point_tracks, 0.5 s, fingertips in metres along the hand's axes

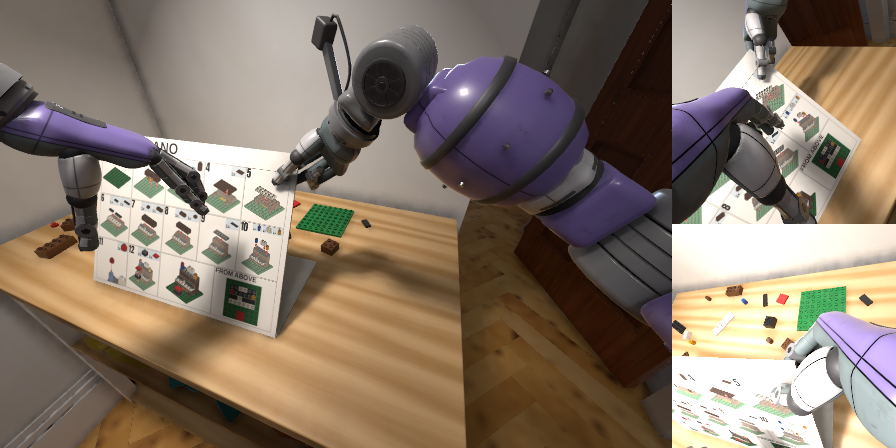R -84 -71 397, -82 51 26, 25 -9 96, 0, tips 15 38 124, 24 51 125, 6 51 125, -10 41 59. L -228 -3 307, 0 82 57, -76 37 -54, 96, tips 15 12 123, 21 -106 124, 4 -106 125, -12 -107 122. Base. Head 4 35. Camera 398, 0 -82 -57
0: (345.1, 132.3, 0.366)
1: (279.0, 177.4, 0.388)
2: (284.7, 178.4, 0.407)
3 thumb: (0.015, 0.038, 0.124)
4 index: (0.024, 0.051, 0.125)
5 middle: (0.006, 0.051, 0.125)
6 ring: (-0.010, 0.041, 0.059)
10: (95.1, 115.9, 0.238)
11: (87.8, 239.8, 0.276)
12: (198.5, 204.5, 0.338)
13 thumb: (0.015, 0.012, 0.123)
14 index: (0.021, -0.106, 0.124)
15 middle: (0.004, -0.106, 0.125)
16 ring: (-0.012, -0.107, 0.122)
base: (0.000, 0.000, 0.000)
head: (0.073, 0.611)

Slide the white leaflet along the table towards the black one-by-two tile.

0: (380.2, 135.2, 0.355)
1: (310.1, 181.5, 0.376)
2: (314.6, 182.4, 0.396)
3 thumb: (0.016, 0.050, 0.119)
4 index: (0.022, 0.045, 0.122)
5 middle: (0.005, 0.044, 0.121)
6 ring: (-0.010, 0.042, 0.057)
10: (94.9, 115.5, 0.238)
11: (87.5, 239.6, 0.276)
12: (198.4, 204.3, 0.338)
